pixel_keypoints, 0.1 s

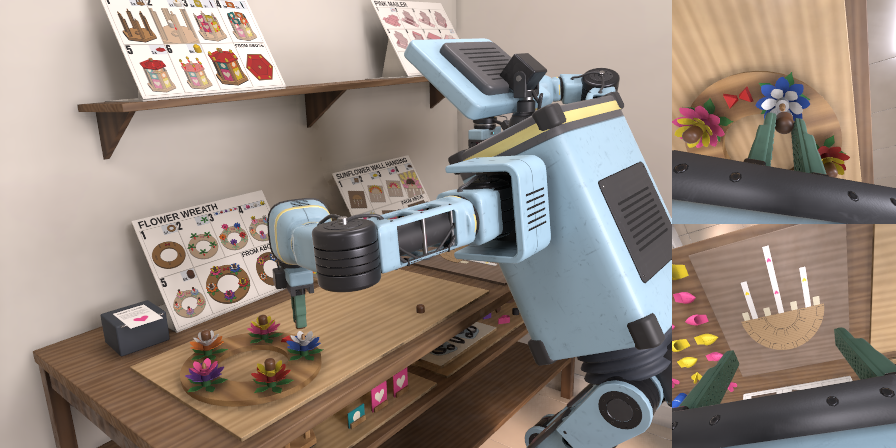R 448 -167 1749, 6 96 26, -69 23 -69, 110. L -75 197 1204, 6 96 26, 28 23 -93, 20. Base. Camera 600, -6 -96 -26

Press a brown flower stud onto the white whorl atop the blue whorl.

R647356500 L460562504466647509463639500 B500500500
